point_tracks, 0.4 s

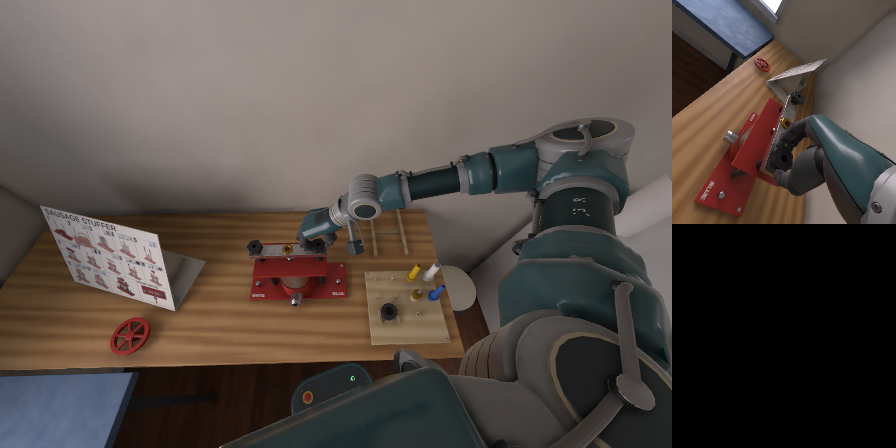R -47 58 644, -1 53 85, -100 -4 1, 28, tips 9 25 124, 24 67 124, 6 69 125, -9 40 58, -21 39 53. Base. Camera 839, 0 -56 -83
0: (314.5, 220.5, 0.542)
1: (326.2, 245.0, 0.644)
2: (308.4, 244.3, 0.644)
3: (0.009, 0.025, 0.124)
4: (0.024, 0.067, 0.124)
5: (0.006, 0.069, 0.125)
6: (-0.009, 0.040, 0.058)
7: (-0.021, 0.039, 0.053)
base: (0.000, 0.000, 0.000)

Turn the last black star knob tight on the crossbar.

0: (313.9, 220.9, 0.541)
1: (322.8, 245.8, 0.642)
2: (311.2, 244.1, 0.644)
3: (0.023, 0.055, 0.114)
4: (0.022, 0.055, 0.121)
5: (0.005, 0.053, 0.119)
6: (-0.010, 0.041, 0.056)
7: (-0.021, 0.041, 0.051)
